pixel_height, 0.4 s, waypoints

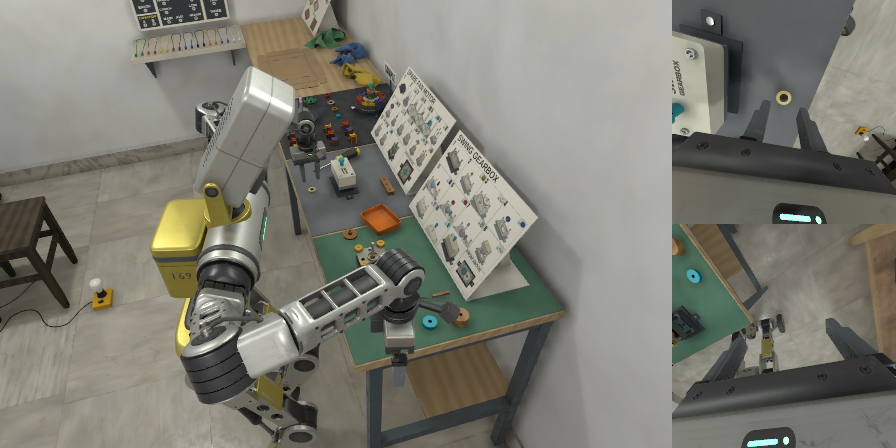R 69 763 497, 0 100 0, 0 0 -100, 110. L -137 991 1343, 0 100 0, -96 0 -28, 38. Base. Camera 1055, -3 67 74, 100 5 0

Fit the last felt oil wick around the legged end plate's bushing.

R394349292 L311187016500500500500 B500500500
